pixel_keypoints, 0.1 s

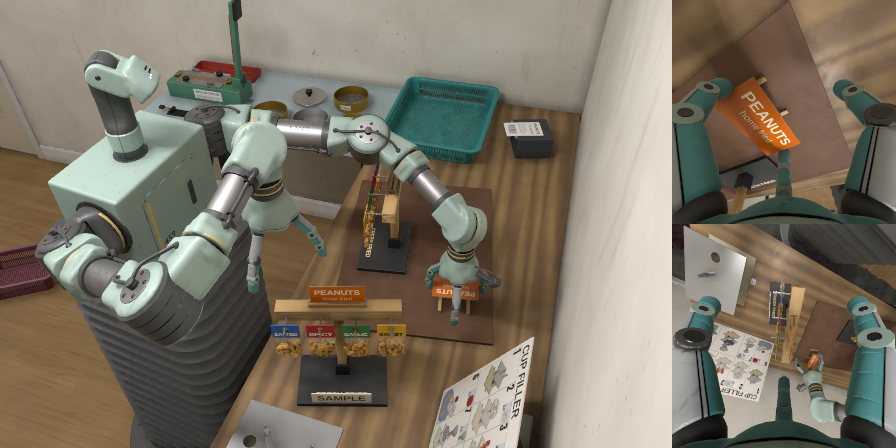R -107 55 1085, 5 74 68, 43 -63 65, 142, tips 0 -82 147, 71 41 147, -71 41 147. L 283 175 1419, 6 73 68, -18 68 -71, 123, tips 0 68 147, 61 -35 146, -61 -35 146. Base. Camera 1950, -5 -74 -68

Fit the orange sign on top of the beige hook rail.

R432469500417590500461502500 L622532464616620469619557463i491503502m510503502 B500500500
